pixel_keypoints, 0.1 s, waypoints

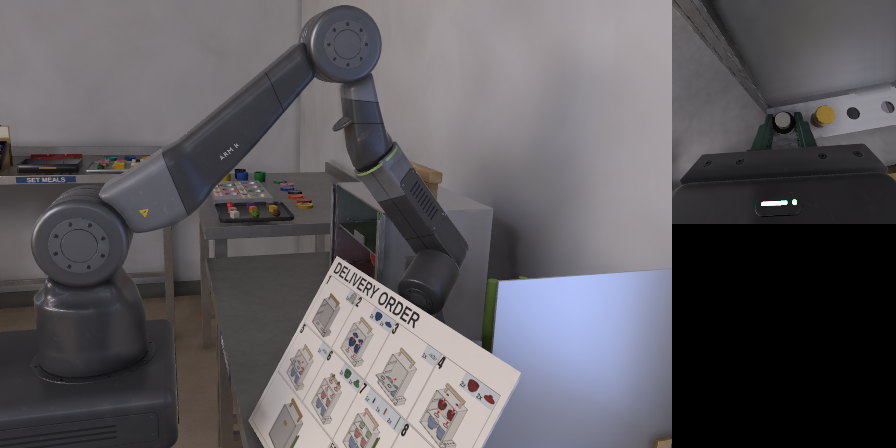R 113 223 1094, -13 59 80, 99 -2 17, 28. Base. Camera 1306, 3 -97 -24

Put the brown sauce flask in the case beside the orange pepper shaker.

R575631500543679499576677501 B500499500
